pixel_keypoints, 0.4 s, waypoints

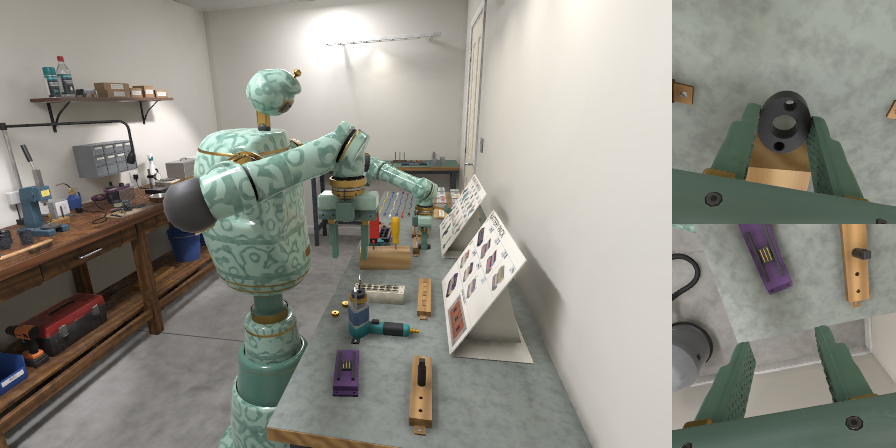R 28 56 789, 4 95 29, 98 3 -22, 48. L 332 78 1484, 5 96 28, -20 29 -94, 37. Base. Camera 613, -4 -95 -29

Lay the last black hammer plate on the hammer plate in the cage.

R511453500 L579479444580530448576524443 B500500500
